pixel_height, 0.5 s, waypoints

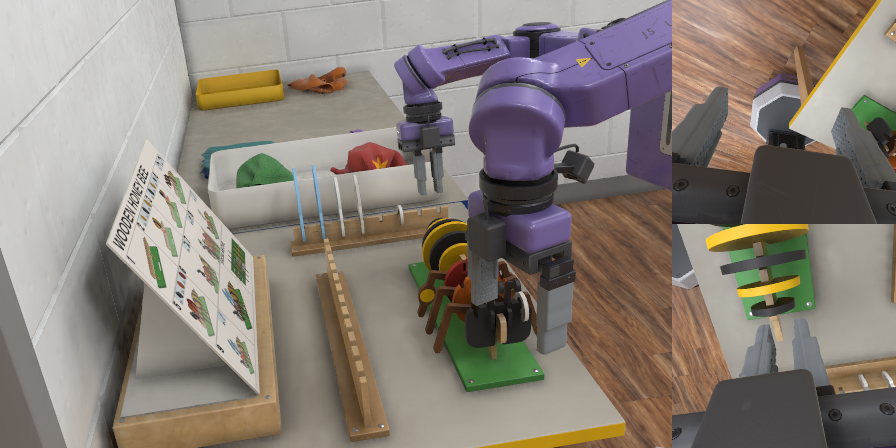R 125 510 1213, 3 98 -18, -99 0 -13, 19. L 143 400 607, 0 100 0, -43 0 90, 94. Base. Camera 688, -4 42 90, 100 10 0

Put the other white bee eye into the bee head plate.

R398182121501500500500 L515312288 B500500500
